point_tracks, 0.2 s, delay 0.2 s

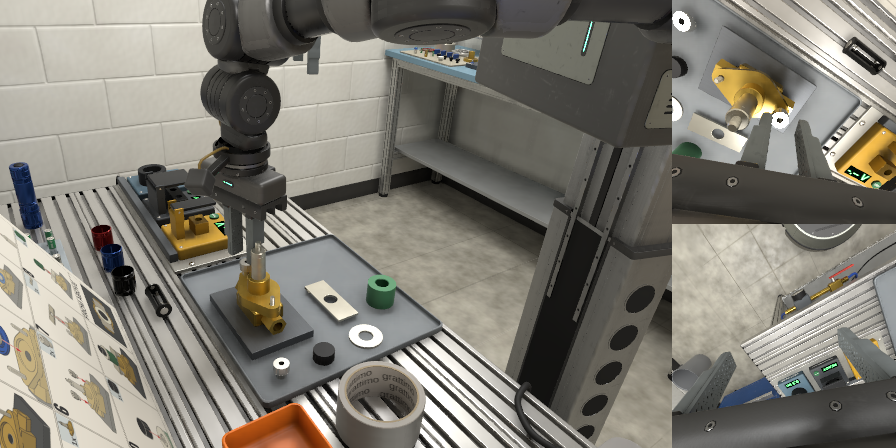R -59 -314 980, -6 88 48, 28 47 -83, 110. L -125 35 695, -6 88 48, -79 -34 51, 26. Base. Camera 1325, 6 -88 -48
0: (306.1, -8.4, 0.923)
1: (296.6, 53.1, 1.034)
2: (312.5, 67.1, 0.926)
10: (241.4, 166.8, 0.638)
11: (232.2, 242.5, 0.707)
12: (255.6, 254.6, 0.683)
base: (0.000, 0.000, 0.000)

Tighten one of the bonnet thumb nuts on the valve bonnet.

0: (306.1, -8.7, 0.923)
1: (296.6, 52.9, 1.034)
2: (312.4, 66.8, 0.926)
10: (242.0, 166.4, 0.637)
11: (227.4, 250.3, 0.687)
12: (260.9, 246.3, 0.701)
